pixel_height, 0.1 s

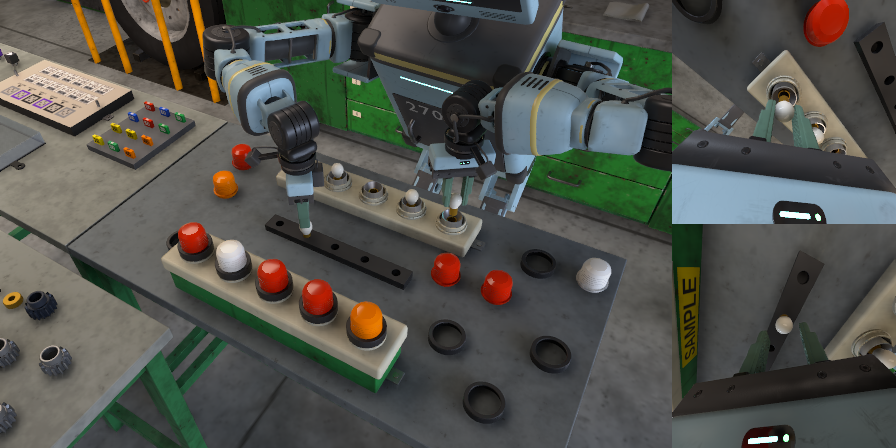R -96 737 794, 0 100 0, -8 0 100, 42. L 203 713 796, 0 100 0, -100 0 -7, 24. Base. Camera 816, -3 70 72, 100 4 0

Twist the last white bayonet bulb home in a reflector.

R303213075 L454198101500500500495
